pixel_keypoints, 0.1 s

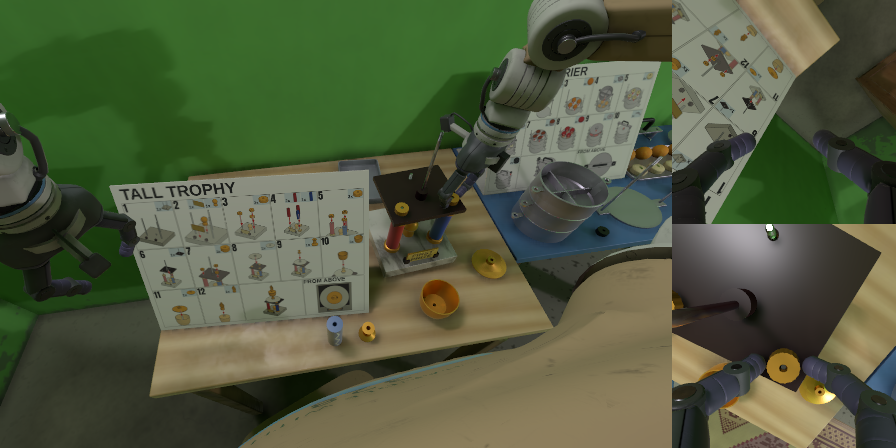R 227 -53 590, -9 57 82, 78 -47 41, 29, tips 0 -23 146, 0 23 147. L -303 55 396, -18 48 86, -52 69 -50, 45, tips 0 31 146, 0 -30 146. Base. Camera 623, 0 -59 -81

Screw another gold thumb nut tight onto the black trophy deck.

R645387500608465502622451498t500505500i500495500 L209495500243593497291533503i500500500 B500500500
